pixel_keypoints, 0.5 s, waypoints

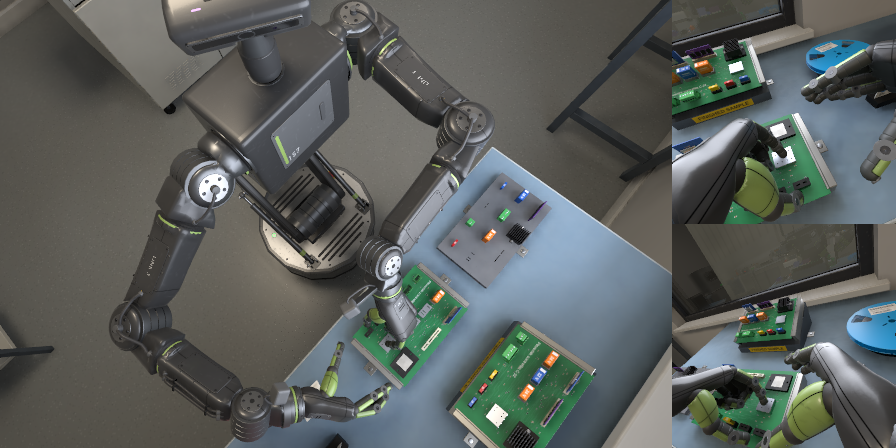R 52 284 684, 59 -48 65, 76 61 -23, 96, tips 15 -12 123, 21 106 124, 4 106 125, -13 107 122, -28 104 102. L 93 236 749, -27 51 81, -74 -65 16, 29, tips 15 -16 125, 16 -76 125, 7 -44 74, -10 -40 66, -21 -39 59. Base. Camera 842, -6 -28 -96

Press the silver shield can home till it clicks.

R490792501504684500550745501 L566640476531647480552675482t500500500i498496501m500500500r500500500l500500500
